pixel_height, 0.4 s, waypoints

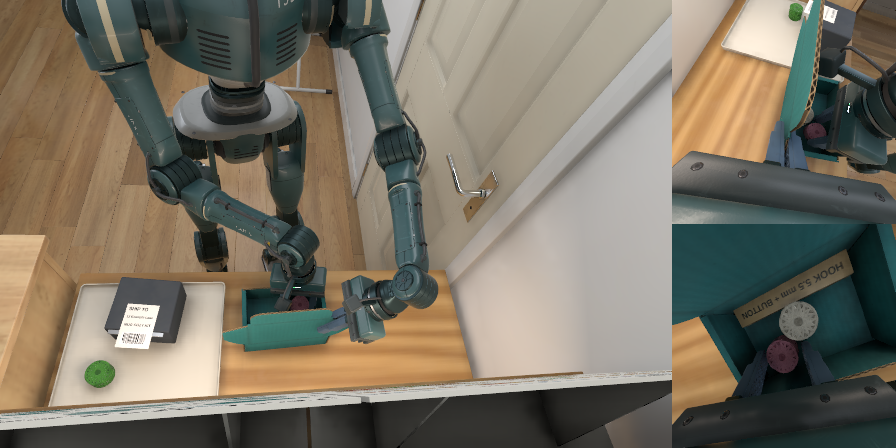R 53 841 328, 9 98 -16, -99 10 7, 48. L 99 747 251, -63 77 -10, -15 1 99, 2. Base. Camera 875, 14 83 54, 99 -16 0

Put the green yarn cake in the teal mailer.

R298300056500499500500 L323324128500499500498 B499500500
